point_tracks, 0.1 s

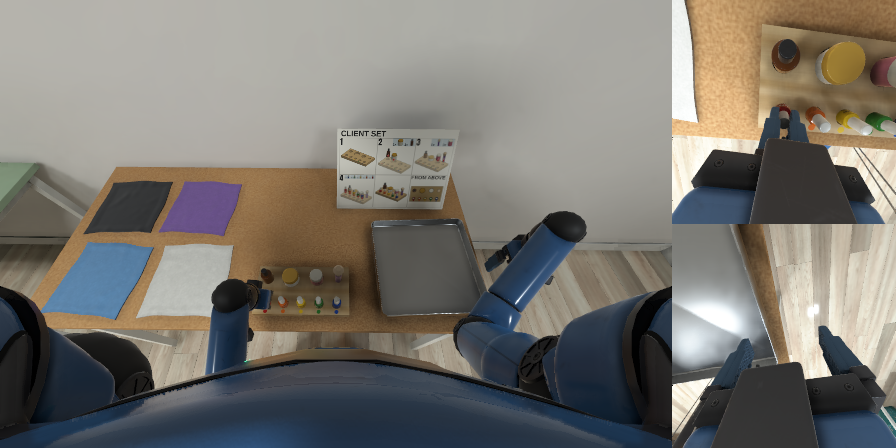R 512 127 758, 0 53 85, 100 0 0, 94. L -218 224 754, 2 31 95, 100 8 -5, 15. Base. Head 0 58. Camera 827, 0 -53 -85
0: (531.9, 247.2, 0.657)
1: (486.5, 265.1, 0.758)
2: (524.5, 265.2, 0.758)
10: (248.0, 296.9, 0.639)
11: (267.9, 298.6, 0.753)
12: (256.4, 297.6, 0.754)
base: (0.000, 0.000, 0.000)
head: (0.000, 1.011)

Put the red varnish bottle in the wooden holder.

0: (531.8, 247.2, 0.657)
1: (486.5, 265.1, 0.758)
2: (524.4, 265.2, 0.758)
10: (248.0, 297.0, 0.640)
11: (271.0, 299.0, 0.752)
12: (253.3, 297.4, 0.755)
head: (-0.001, 1.011)
